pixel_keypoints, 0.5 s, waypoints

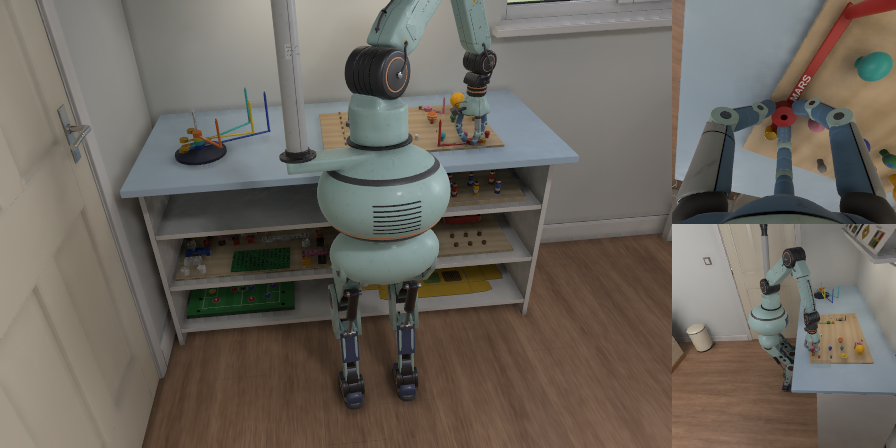R 437 -274 1735, 4 84 54, -8 -54 84, 23, tips 0 -19 146, 16 10 147, -18 11 146. Base. Camera 1536, -5 -84 -54

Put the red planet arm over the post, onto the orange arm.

R630301489629359493626354486t500512495i486492492m513491493
